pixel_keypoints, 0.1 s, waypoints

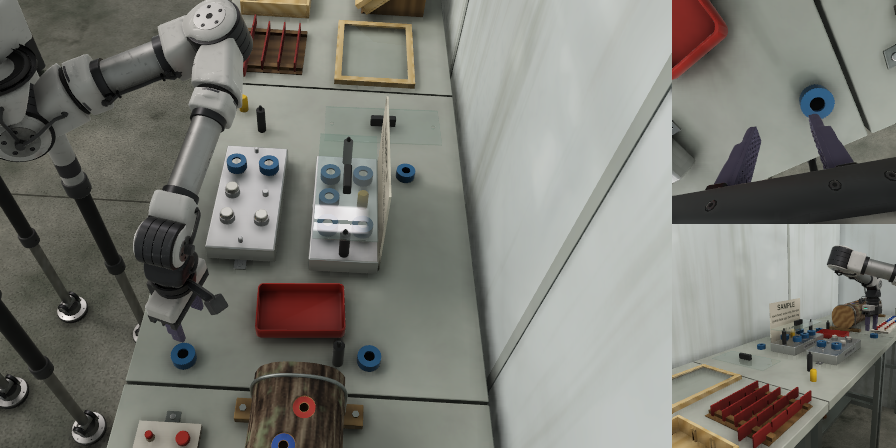R -253 163 1015, -4 61 79, -33 74 -58, 54. Base. Camera 968, 4 -62 -78

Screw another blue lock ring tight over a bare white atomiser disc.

R336606488356632490341690488 B500500500
